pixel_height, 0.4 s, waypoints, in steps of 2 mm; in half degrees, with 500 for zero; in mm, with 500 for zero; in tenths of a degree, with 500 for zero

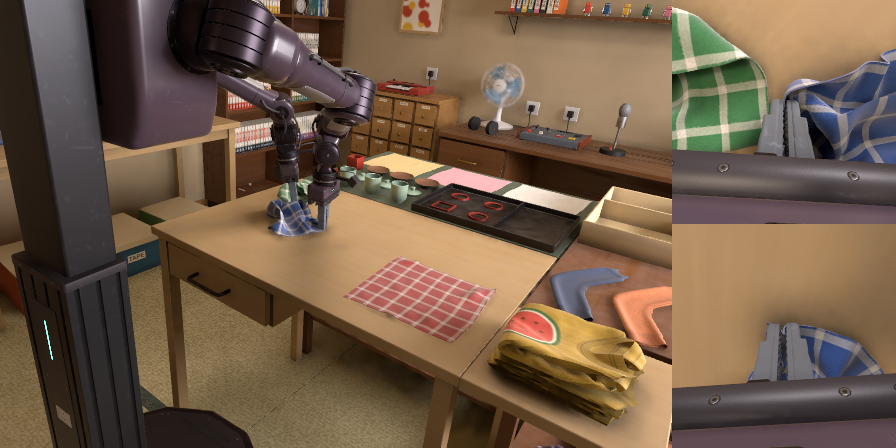R -3 538 1254, 0 100 0, -38 0 -92, 4. L -93 522 1391, 17 98 1, 6 -1 -100, 2. Base. Camera 1332, 2 39 92, 100 -6 0

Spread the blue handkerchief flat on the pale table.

R322224397500500500502 L294198407501500500498 B500500500
